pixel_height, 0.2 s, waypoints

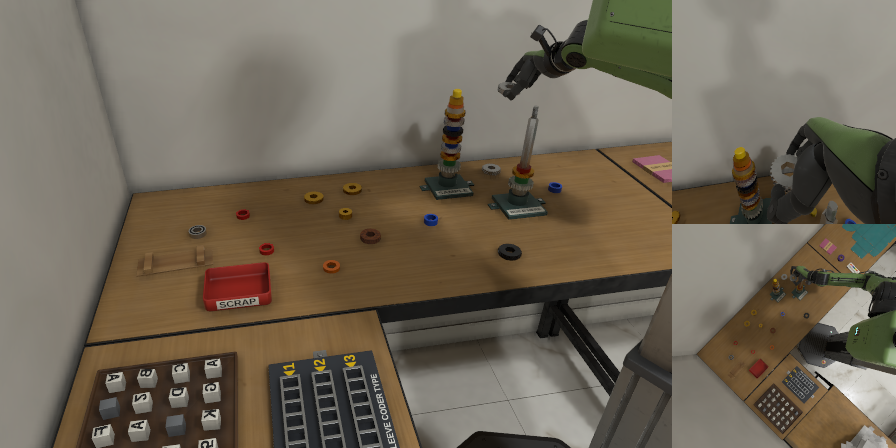R 371 419 1143, -53 81 24, 28 -10 96, 28, tips 17 17 111, 16 76 111, 6 45 62, -10 43 56. Base. Camera 704, -1 56 83, 100 2 0

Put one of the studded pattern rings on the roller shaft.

R522086295497509502485t500508499i501493499m500500500r500500500
